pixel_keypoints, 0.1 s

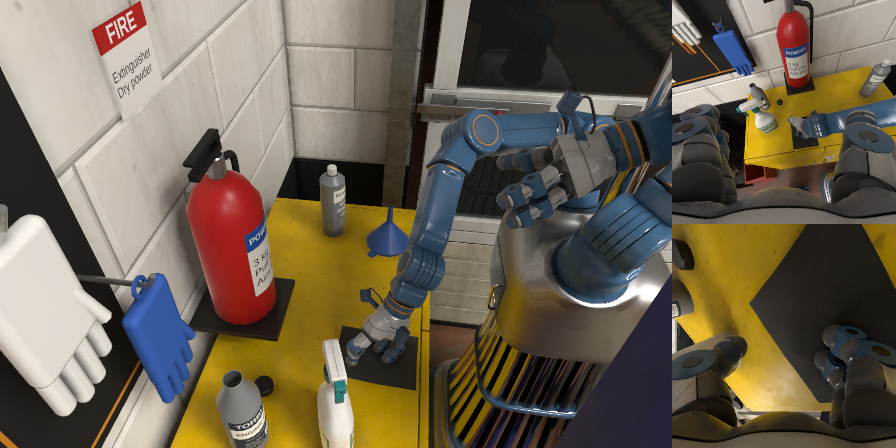R 70 265 942, -40 84 37, 73 5 68, 69, tips 0 -47 116, 16 45 117, -13 44 118. L 239 -57 618, -85 29 44, 25 -52 82, 115, tips 0 72 116, 15 -71 117, -15 -71 117. Camera 861, -1 -76 -66

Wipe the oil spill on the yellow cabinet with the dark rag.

R562610525521680522551673525t500500500i499504500m497505500 L774388501
